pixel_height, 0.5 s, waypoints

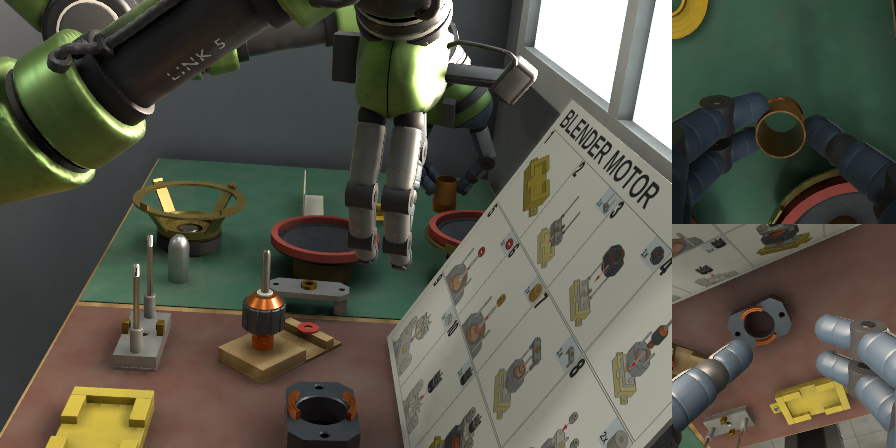R 55 220 585, 4 100 2, -27 3 -96, 36, tips 0 -27 145, 12 26 147, -12 26 147. L 169 341 1100, 8 96 27, 96 0 -28, 20, tips 0 19 145, 12 -17 147, -12 -19 147. Base. Camera 437, 3 35 94, 100 -7 0

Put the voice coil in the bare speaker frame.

R391229217500500500501t500500500i500500499m500500499 L354140143499530500484t500492497i500507498m500509497 B500500500
